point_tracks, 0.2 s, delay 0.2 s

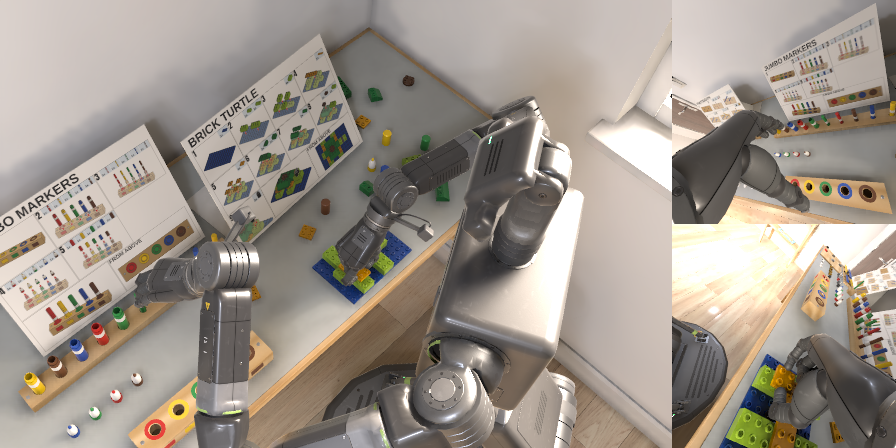R 51 107 1606, -3 53 84, -70 59 -40, 16, tips 17 25 107, 18 67 108, 6 45 63, -10 42 56, -22 42 51. L -253 121 1236, -4 53 85, 95 29 -14, 96, tips 15 12 123, 21 -106 124, 4 -106 125, -13 -107 122, -28 -104 102. Base. Camera 1455, 4 -53 -85
0: (362.2, 244.4, 1.505)
1: (364.3, 267.7, 1.613)
2: (353.0, 278.0, 1.599)
3: (0.017, 0.025, 0.107)
4: (0.018, 0.067, 0.108)
5: (0.006, 0.045, 0.063)
6: (-0.010, 0.042, 0.056)
7: (-0.022, 0.042, 0.051)
10: (171.5, 260.4, 1.135)
11: (214.7, 306.3, 1.228)
12: (150.5, 285.4, 1.245)
13: (0.015, 0.012, 0.123)
14: (0.021, -0.106, 0.124)
15: (0.004, -0.106, 0.125)
16: (-0.013, -0.107, 0.122)
17: (-0.028, -0.104, 0.102)
base: (0.000, 0.000, 0.000)

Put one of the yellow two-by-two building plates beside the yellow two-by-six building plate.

0: (361.7, 245.0, 1.509)
1: (361.6, 270.7, 1.614)
2: (355.0, 276.6, 1.606)
3: (0.018, 0.037, 0.102)
4: (0.020, 0.055, 0.103)
6: (-0.010, 0.042, 0.057)
10: (171.7, 260.4, 1.135)
11: (214.9, 306.2, 1.228)
12: (150.7, 285.3, 1.245)
